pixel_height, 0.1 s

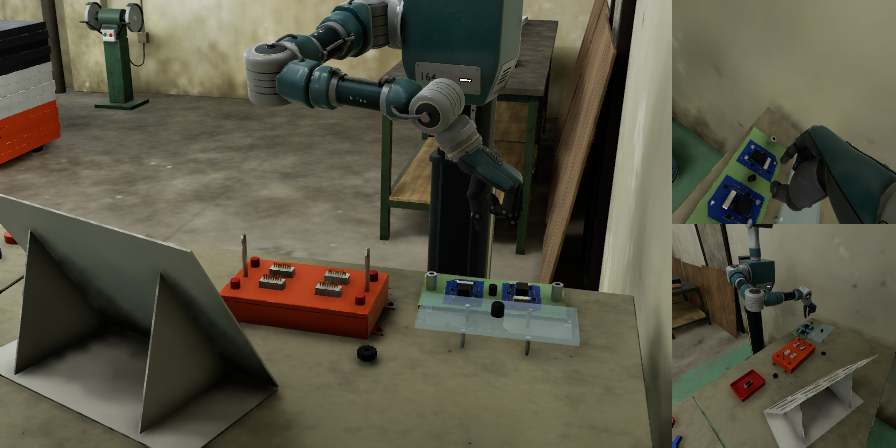R 260 487 1229, -2 100 -1, 98 1 -21, 15, tips 15 26 125, 15 68 125, 6 44 74, -10 40 66, -21 39 59. Base. Camera 624, 0 37 93, 100 0 0

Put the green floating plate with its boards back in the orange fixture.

R496252085500500500501t500500500i500500500m500500500r500500500l500500499 B500500500
